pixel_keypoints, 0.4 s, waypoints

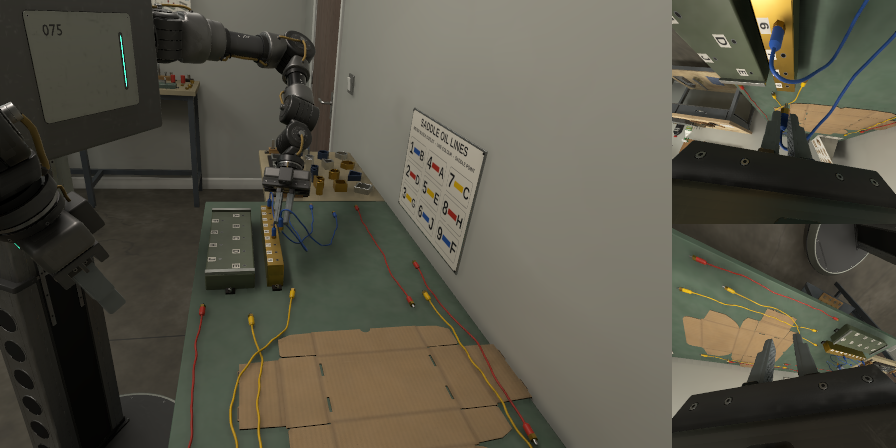R -260 78 485, 18 69 70, -78 -34 53, 26. L -127 -12 1019, -10 94 -32, 99 10 -2, 11. Base. Camera 1496, 9 -89 -44

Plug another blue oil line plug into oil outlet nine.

R197491498279617499259591499 L449446479447518478438516477 B500500499
